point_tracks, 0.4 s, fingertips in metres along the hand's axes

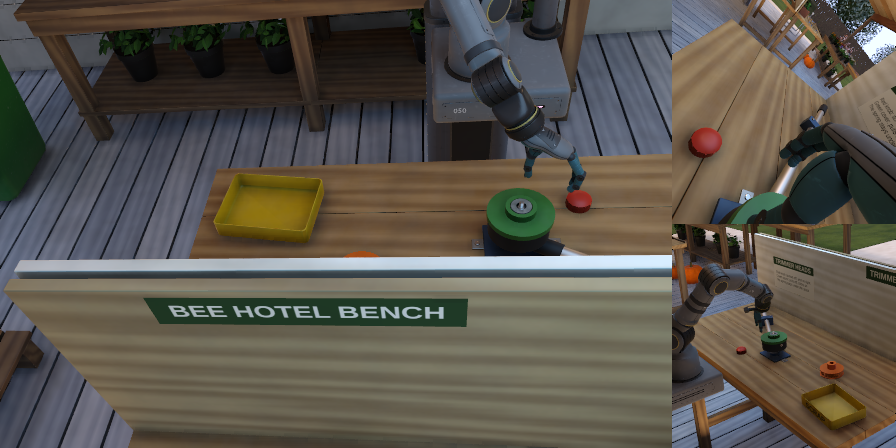R 378 -82 1062, 13 66 74, 88 27 -40, 63, tips 12 2 105, 18 77 105, 3 77 105. Base. Camera 918, -13 -66 -74
0: (559.2, 123.3, 0.973)
1: (525.7, 171.0, 1.078)
2: (573.6, 182.3, 1.045)
3 thumb: (0.012, 0.002, 0.105)
4 index: (0.018, 0.077, 0.105)
5 middle: (0.003, 0.077, 0.105)
base: (0.000, 0.000, 0.000)

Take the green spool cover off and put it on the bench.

0: (528.5, 145.3, 0.964)
1: (502.9, 185.1, 1.077)
2: (539.9, 210.0, 1.028)
3 thumb: (0.013, 0.001, 0.104)
4 index: (0.017, 0.077, 0.105)
5 middle: (0.003, 0.078, 0.105)
